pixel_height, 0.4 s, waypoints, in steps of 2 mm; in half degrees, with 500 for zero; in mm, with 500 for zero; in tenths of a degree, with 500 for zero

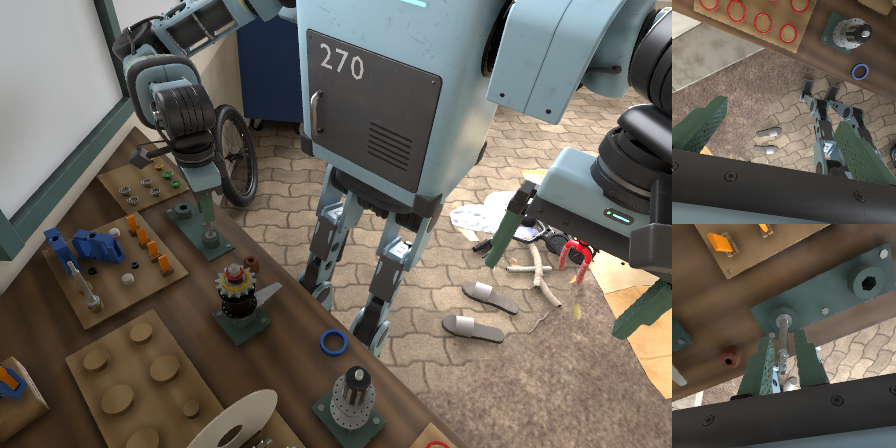R -207 513 550, 0 100 -1, -52 1 85, 22. L 232 278 223, 0 100 0, -78 0 62, 110. Base. Camera 1427, 6 69 72, 100 -8 0

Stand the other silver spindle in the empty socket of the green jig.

R197211459500500500500 L556285574 B500500500
